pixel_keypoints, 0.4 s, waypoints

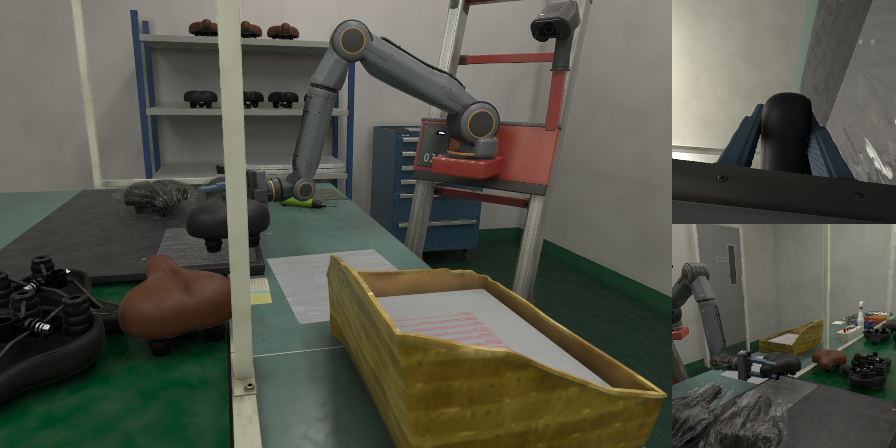R -347 -63 1258, -88 17 -44, 5 96 28, 48. Camera 423, 1 -96 -27

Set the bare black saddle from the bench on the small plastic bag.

R404455510359445534362476530
